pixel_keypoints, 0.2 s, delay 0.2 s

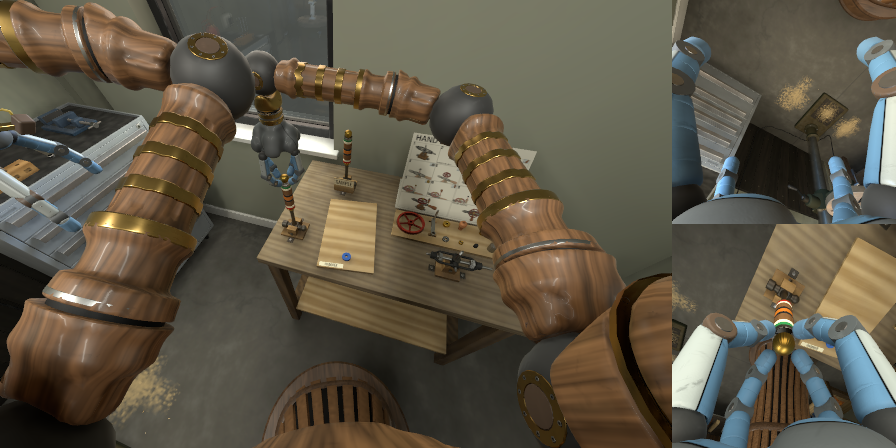R -159 -146 733, 0 62 79, 86 41 -32, 35, tips 0 -27 179, 27 0 179, 0 27 179, -27 0 179. L -577 -44 459, -2 57 82, 88 40 -26, 195, tips 0 110 179, 110 0 179, 0 -110 179, -110 0 179. Camera 762, 0 -62 -79

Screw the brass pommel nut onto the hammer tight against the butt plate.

R440375499442423497453431501t500505500i494500500m500494500r504500500 L131387499234498500172435499
